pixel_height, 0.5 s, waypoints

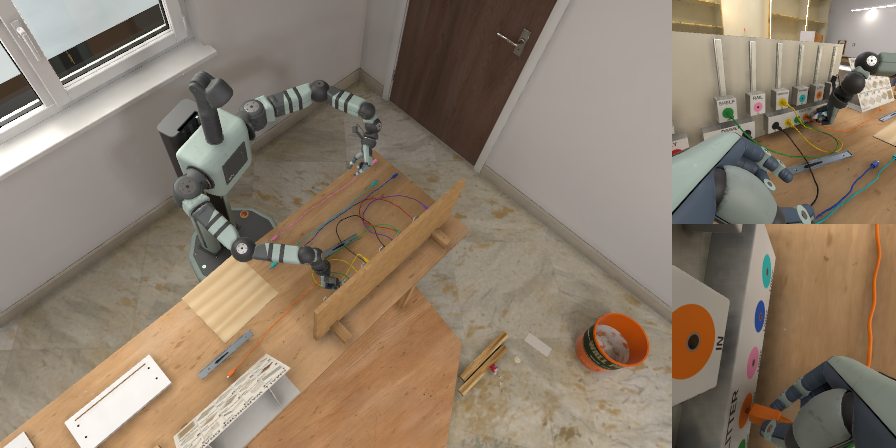R 105 1836 721, 88 47 -11, -48 85 -20, 2, tips 11 29 104, 13 49 105, 5 38 53, -8 36 47. L 149 1690 1180, -68 62 -39, -50 0 87, 15, tips 13 -20 104, 12 -59 105, 5 -37 62, -8 -34 55. Base. Camera 1892, 4 88 48, 100 -5 0

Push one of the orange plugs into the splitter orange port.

R341286055500500500498t504522492i504478490m500500500r500500500 L352169201500500500501t500500501i500500500m500500500r500500500 B500500500
